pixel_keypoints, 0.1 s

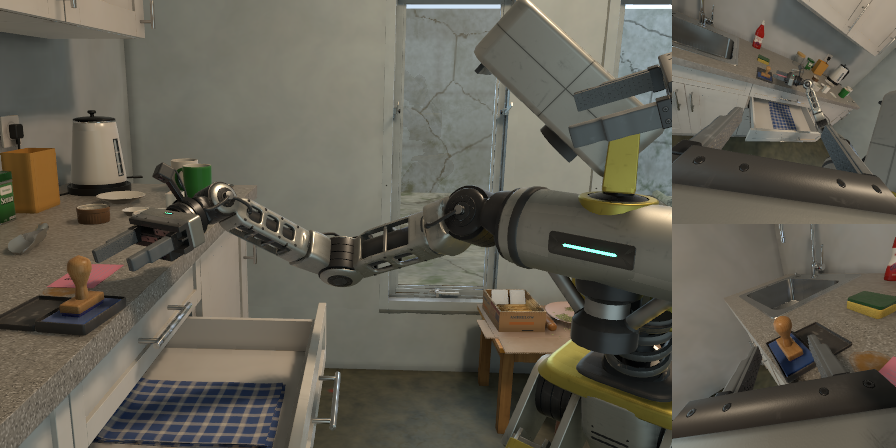R -314 48 878, -52 40 -75, -85 -12 52, 65. L 249 -109 606, -85 21 48, 36 -43 82, 110. Camera 613, 1 -97 -22

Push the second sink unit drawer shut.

R367507531334564536294552534
